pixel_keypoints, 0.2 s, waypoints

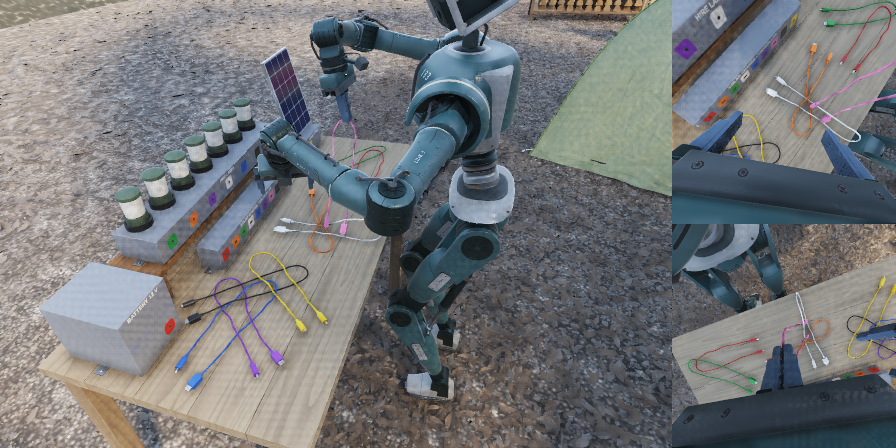R 28 -283 1145, 23 82 52, -41 56 -71, 3. L -125 -95 1103, -2 42 91, 99 -11 7, 110. Base. Camera 813, -5 -79 -61

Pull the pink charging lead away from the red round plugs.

R498256484510325483508328487 L446403500 B500500500
